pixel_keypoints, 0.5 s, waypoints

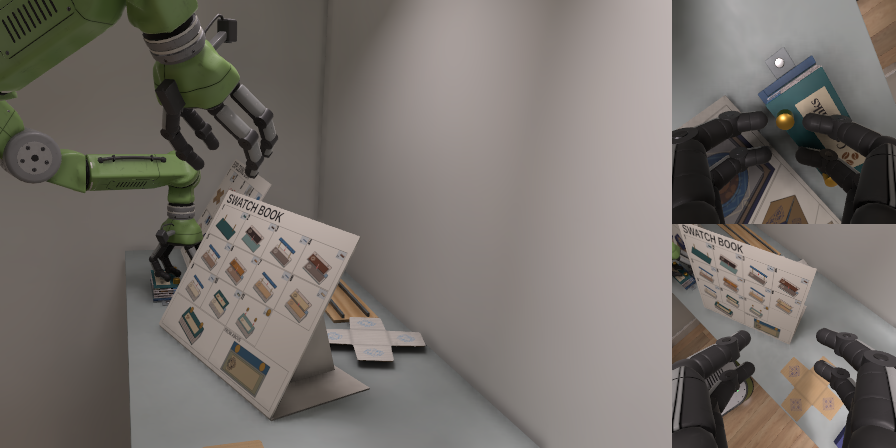R -130 -86 777, 23 67 71, 89 15 -43, 63, tips 18 -40 147, 18 40 147, -18 40 147, -18 -40 147. L -350 130 1434, -5 97 22, -95 -12 29, 29, tips 18 23 130, 18 -22 131, -18 -19 130, -18 19 130. Base. Camera 496, 6 -97 -22

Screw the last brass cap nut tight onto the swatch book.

R356272500365389501423399499t500500500i500501500m500500500r500501500 L343505501335581497353583505t500499500i500500500m500498501r500502501 B500500500
